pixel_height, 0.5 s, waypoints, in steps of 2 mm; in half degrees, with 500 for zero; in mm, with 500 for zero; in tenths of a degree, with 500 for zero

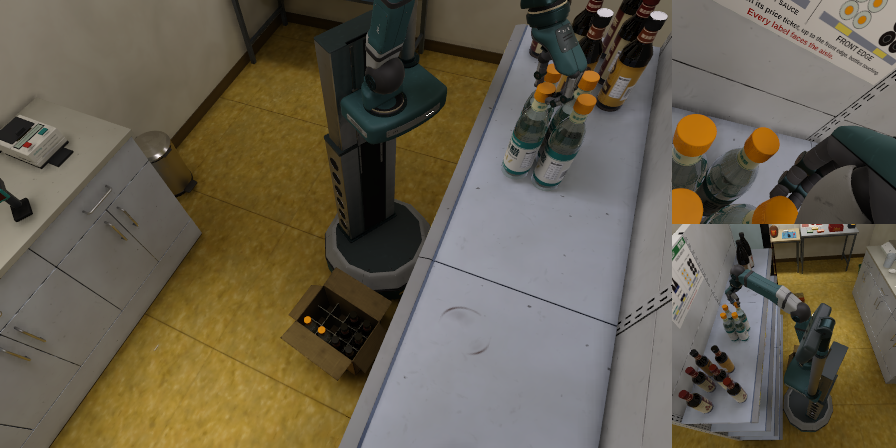R 352 593 650, -3 99 15, 50 15 -85, 25, tips 15 25 124, 20 65 125, 3 66 125. Base. Camera 2104, -8 85 53, 100 10 0

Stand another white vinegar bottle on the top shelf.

R549091751499499500485t502527491i500479492m501490496 B500500500
